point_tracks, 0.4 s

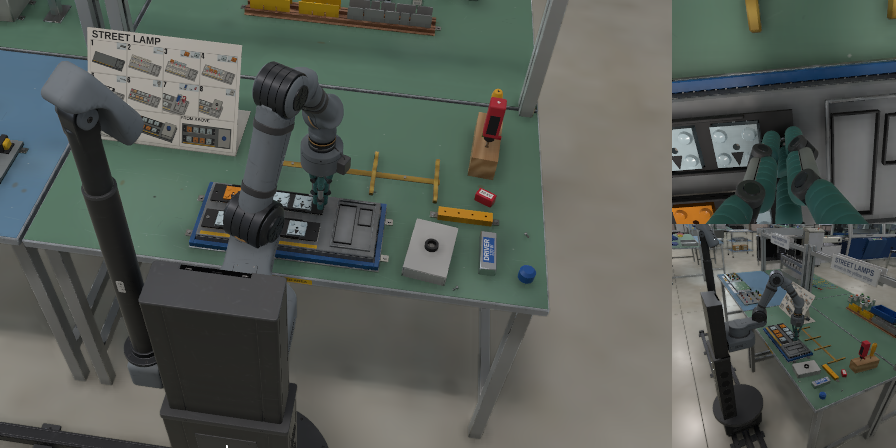R -39 -56 1875, -3 65 76, 87 -35 34, 7. Base. Camera 1453, 3 -65 -76
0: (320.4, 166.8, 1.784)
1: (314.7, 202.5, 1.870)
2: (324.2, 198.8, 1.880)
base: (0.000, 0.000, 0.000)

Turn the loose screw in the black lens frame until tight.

0: (319.9, 166.9, 1.785)
1: (310.6, 200.6, 1.875)
2: (327.5, 201.1, 1.876)
